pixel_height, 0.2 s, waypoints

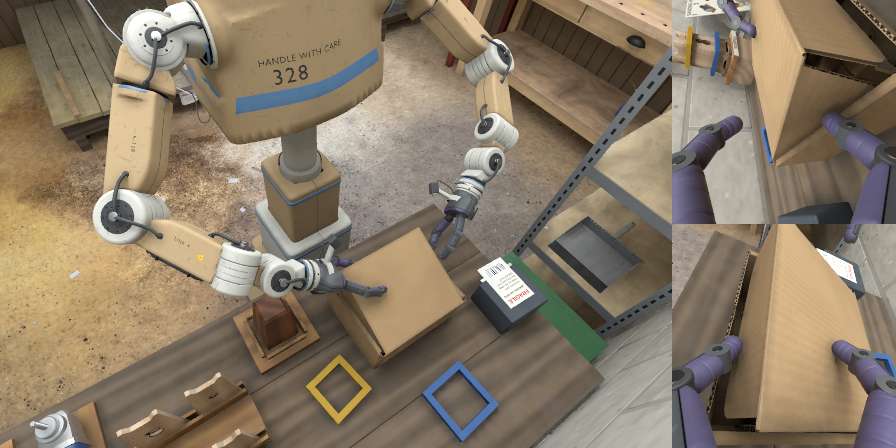R 94 751 397, 79 54 29, 52 -34 -78, 78, tips 0 -44 146, 0 50 146. L 252 739 454, -47 46 -76, -10 82 56, 70, tips 0 42 145, 0 -45 147. Base. Camera 896, 3 81 58, 100 -4 0

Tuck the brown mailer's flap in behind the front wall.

R364275137509500506485t500504500i500495500 L446243164499495498530t500530497i500500500 B500500500
